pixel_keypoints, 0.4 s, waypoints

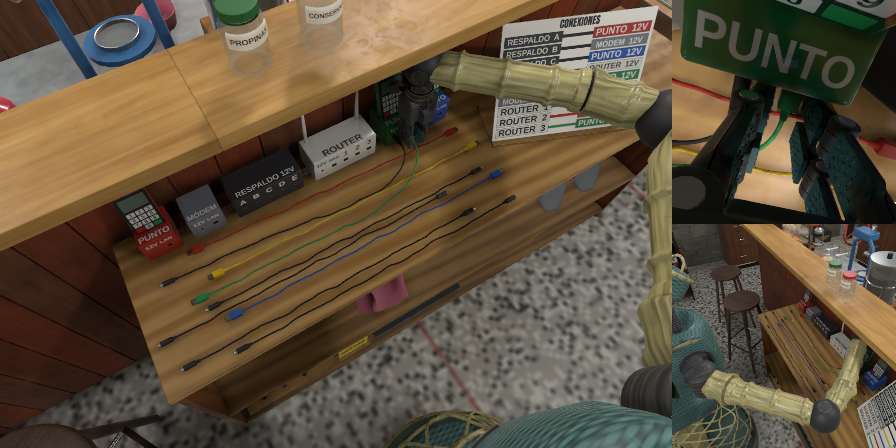R 200 -234 1159, 4 48 88, 86 -46 21, 23. Base. Camera 958, -3 -48 -88

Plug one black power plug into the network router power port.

R586316480572371481588360482 B500500500
